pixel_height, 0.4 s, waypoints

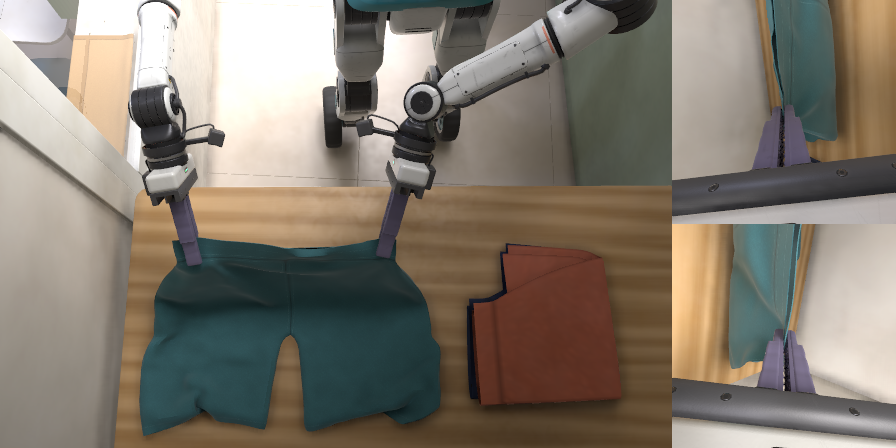R -243 997 202, 16 57 -80, 2 -82 -58, 3. L 84 996 216, -23 56 -79, -2 81 58, 3. Base. Camera 1193, 0 97 25, 100 0 0

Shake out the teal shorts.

R201234145503500500497 L379228146502501500499 B500500500
